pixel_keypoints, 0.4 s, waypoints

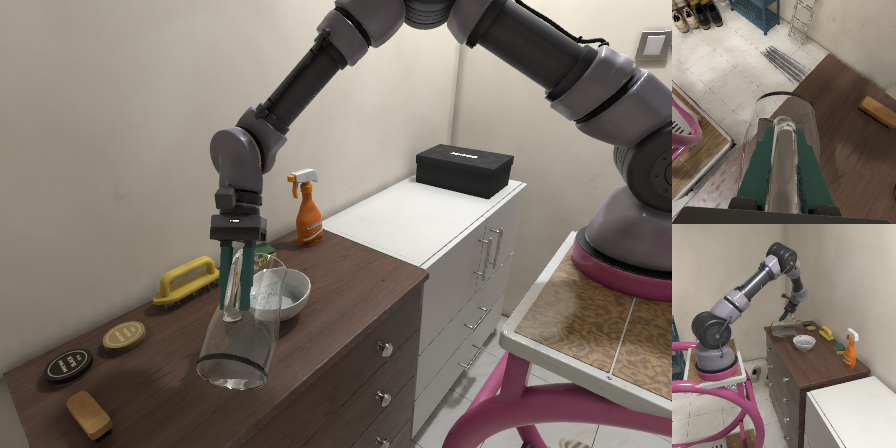R -159 124 593, -2 99 -13, -99 -1 11, 21. Camera 1367, -4 -89 -45

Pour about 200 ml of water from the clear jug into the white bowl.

R403486486406600497395599493
